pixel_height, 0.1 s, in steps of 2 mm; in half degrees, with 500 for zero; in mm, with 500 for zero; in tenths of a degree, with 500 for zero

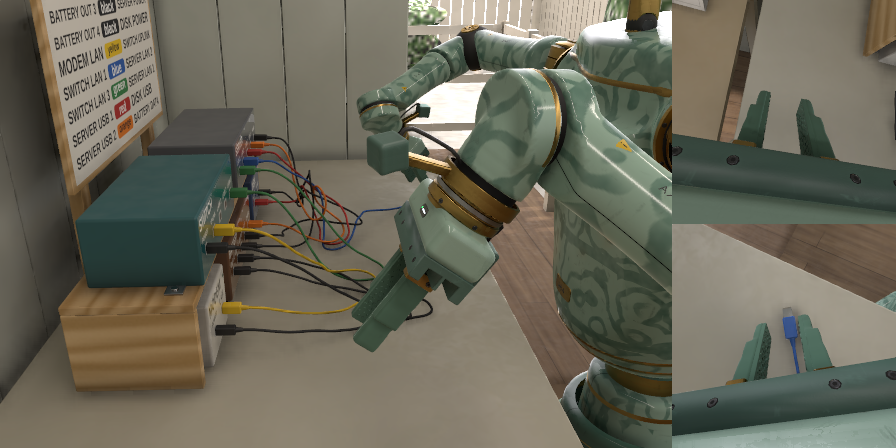R 170 442 1309, 44 81 38, 64 1 -77, 30. L 23 282 458, -58 81 0, -1 0 100, 29. Base. Camera 1324, -1 39 92, 100 2 0

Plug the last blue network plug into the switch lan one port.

R416180438499500501500 L368321521 B500500500
